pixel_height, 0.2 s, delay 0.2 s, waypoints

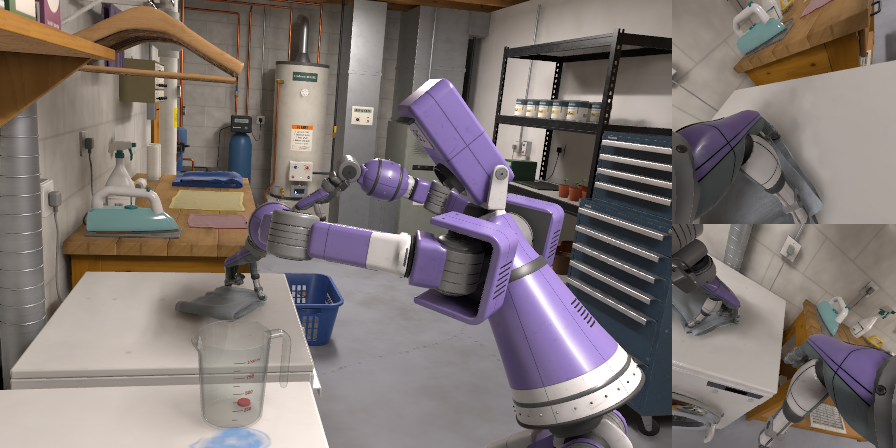R -57 386 1602, 0 100 0, -100 0 7, 96, tips 15 -12 123, 21 103 125, 3 107 125, -13 107 122. L -207 510 1411, 5 100 -3, 85 -6 -53, 76, tips 14 16 120, 15 -107 123, 6 -44 74, -10 -40 66. Camera 529, 2 21 98, 100 -7 0

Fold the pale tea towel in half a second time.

R306232143500499500500t500500500i500503499m500500500r500499500 L243285036500500499500t501500500i501501501m500500500r500500499
